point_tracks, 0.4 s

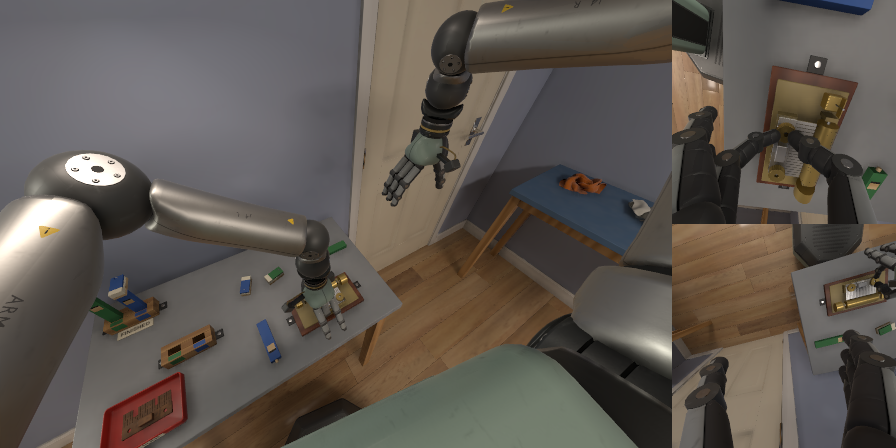R 205 -89 576, 0 70 71, -94 24 -24, 126, tips 0 -75 145, 23 74 147, 0 74 147, -23 74 147. L -50 239 650, 0 70 71, -59 -57 56, 7, tips 0 14 143, 23 -81 144, 0 -12 145, -23 -88 141. Base. Camera 699, 0 -70 -71
0: (428.6, 143.7, 0.490)
1: (438.4, 182.7, 0.593)
2: (389.5, 194.2, 0.559)
3: (0.000, -0.075, 0.145)
4: (0.023, 0.074, 0.147)
5: (0.000, 0.074, 0.147)
6: (-0.023, 0.074, 0.147)
10: (315.1, 284.7, 0.564)
11: (315.2, 301.9, 0.658)
12: (320.4, 309.2, 0.642)
13: (0.000, 0.014, 0.143)
14: (0.023, -0.081, 0.144)
15: (0.000, -0.012, 0.145)
16: (-0.023, -0.088, 0.141)
base: (0.000, 0.000, 0.000)

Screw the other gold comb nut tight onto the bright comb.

0: (428.5, 143.6, 0.491)
1: (438.3, 182.6, 0.594)
2: (389.5, 194.0, 0.559)
10: (315.3, 285.3, 0.567)
11: (319.1, 302.8, 0.660)
12: (317.0, 309.3, 0.646)
13: (0.000, 0.006, 0.140)
14: (0.023, -0.079, 0.145)
15: (0.000, 0.002, 0.139)
16: (-0.023, -0.090, 0.140)
